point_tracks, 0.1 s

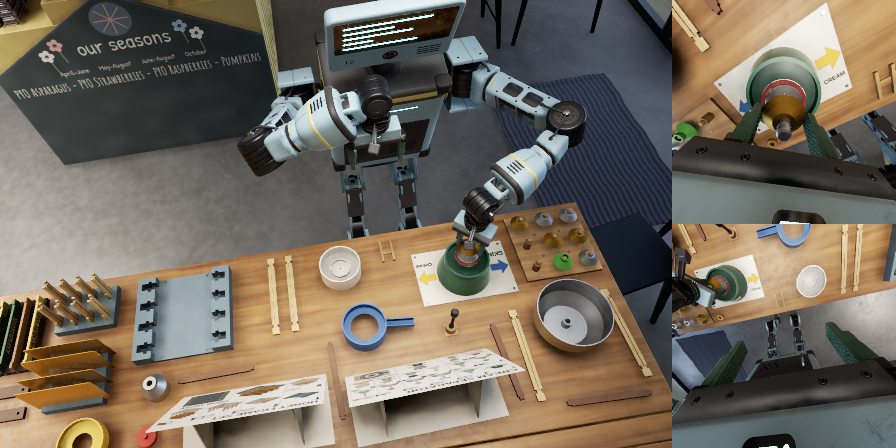R 101 -160 1276, 9 56 83, -98 17 -1, 110. L 395 65 1505, 8 55 83, -81 -45 38, 57. Base. Camera 1469, -8 -56 -83
0: (374.5, 124.5, 1.177)
1: (401.1, 154.4, 1.277)
2: (350.0, 163.4, 1.275)
10: (474.9, 222.5, 1.405)
11: (457.1, 239.0, 1.519)
12: (481.0, 251.2, 1.490)
base: (0.000, 0.000, 0.000)

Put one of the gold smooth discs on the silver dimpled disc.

0: (374.5, 124.6, 1.177)
1: (401.1, 154.5, 1.277)
2: (350.0, 163.4, 1.275)
10: (473.6, 227.2, 1.425)
11: (456.7, 243.4, 1.539)
12: (479.3, 255.1, 1.510)
